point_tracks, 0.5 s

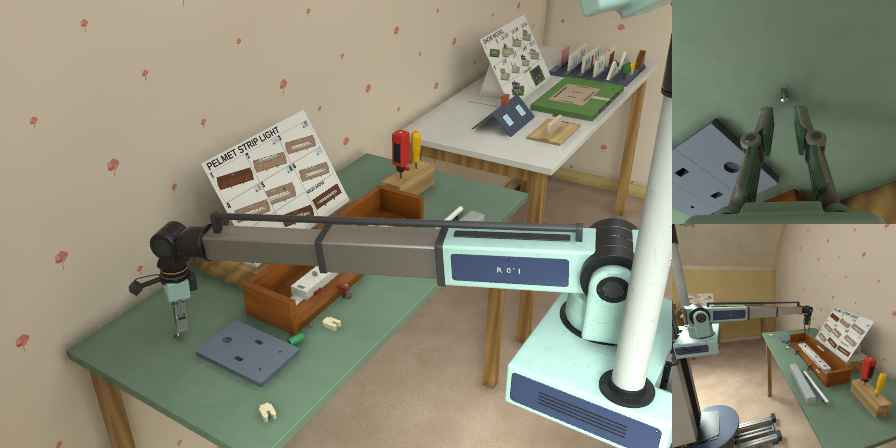R -375 237 1752, 0 88 48, -37 -45 82, 22. Base. Camera 1107, -5 -86 -50
0: (174.4, 279.4, 1.694)
1: (181.4, 325.9, 1.735)
2: (178.1, 316.3, 1.769)
base: (0.000, 0.000, 0.000)

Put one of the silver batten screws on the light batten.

0: (176.4, 288.3, 1.707)
1: (182.7, 334.1, 1.748)
2: (179.4, 324.3, 1.782)
